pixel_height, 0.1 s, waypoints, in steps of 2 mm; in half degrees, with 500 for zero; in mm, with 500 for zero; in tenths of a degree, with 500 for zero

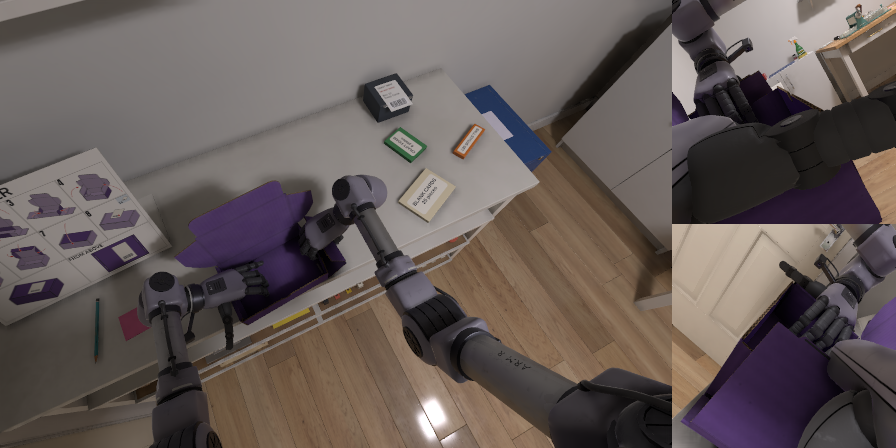R -39 812 299, -13 99 -3, -86 -13 -50, 34, tips 16 16 123, 22 64 123, 5 66 123, -13 69 122, -33 72 109. L -210 839 181, 37 93 7, -82 36 -44, 69, tips 120 4 40, 24 -80 126, 5 -81 122, -14 -81 121, -42 -113 95. Base. Camera 1662, 0 91 42, 100 0 0

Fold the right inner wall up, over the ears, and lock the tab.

R317254418502502487486t502535492i500494499m500500500r499500500l500498500 L254300408497501501501t500500500i500501500m500500502r500500501l500499499 B499500500
